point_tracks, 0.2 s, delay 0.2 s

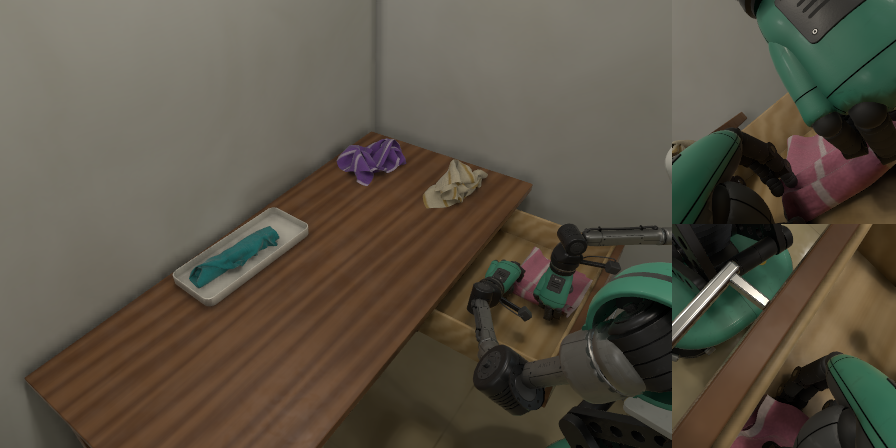R 574 211 1360, 34 42 84, -51 83 -21, 25, tips 15 27 125, 24 67 125, 6 67 125, -10 41 66, -21 39 60. L 476 163 1422, 37 35 86, -50 86 -14, 25, tips 15 -27 124, 24 -67 125, 6 -67 125, -10 -40 66, -21 -39 60. Base. Camera 1708, -4 -78 -62
0: (558.0, 290.0, 1.260)
1: (561.1, 297.2, 1.365)
2: (553.7, 312.4, 1.356)
3: (0.015, 0.027, 0.125)
4: (0.024, 0.067, 0.125)
5: (0.006, 0.067, 0.125)
6: (-0.010, 0.041, 0.066)
7: (-0.021, 0.039, 0.060)
10: (507.6, 271.2, 1.318)
11: (507.5, 290.8, 1.418)
12: (515.0, 276.2, 1.425)
13: (0.015, -0.027, 0.124)
14: (0.024, -0.067, 0.125)
15: (0.006, -0.067, 0.125)
16: (-0.010, -0.040, 0.066)
17: (-0.021, -0.039, 0.060)
base: (0.000, 0.000, 0.000)

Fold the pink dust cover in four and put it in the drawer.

0: (557.9, 288.2, 1.247)
1: (561.4, 295.1, 1.352)
2: (553.4, 311.5, 1.342)
4: (0.024, 0.072, 0.126)
5: (0.006, 0.069, 0.126)
6: (-0.010, 0.041, 0.065)
10: (507.1, 269.8, 1.307)
11: (506.8, 290.3, 1.407)
12: (515.0, 274.3, 1.414)
13: (0.016, -0.023, 0.125)
15: (0.006, -0.068, 0.125)
